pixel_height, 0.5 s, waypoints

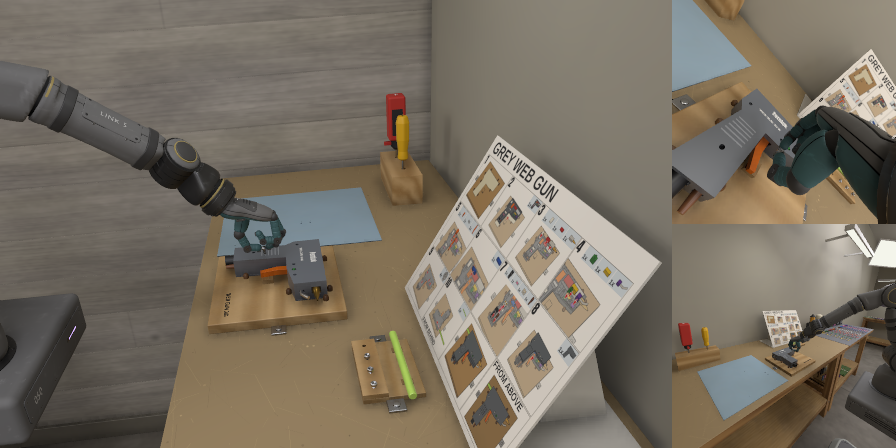R -149 460 895, 10 100 0, 99 -10 11, 1, tips 14 28 90, 15 47 92, 5 37 61. Base. Camera 535, -2 42 91, 100 6 0

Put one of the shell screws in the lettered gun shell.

R250247062500500501499t500500500i500500500m500500500 B500500500
